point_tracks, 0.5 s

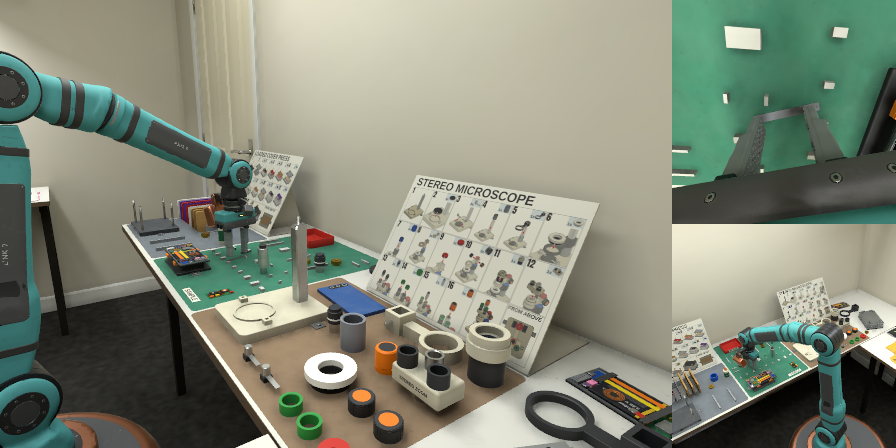R -289 76 1244, -1 97 24, -63 18 -75, 42. Base. Camera 1182, 0 -97 -24
0: (234.1, 208.8, 1.215)
1: (244.6, 246.6, 1.267)
2: (227.5, 251.5, 1.220)
base: (0.000, 0.000, 0.000)

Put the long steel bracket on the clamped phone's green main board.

0: (235.2, 214.4, 1.217)
1: (245.6, 251.9, 1.269)
2: (228.6, 257.0, 1.222)
base: (0.000, 0.000, -0.001)
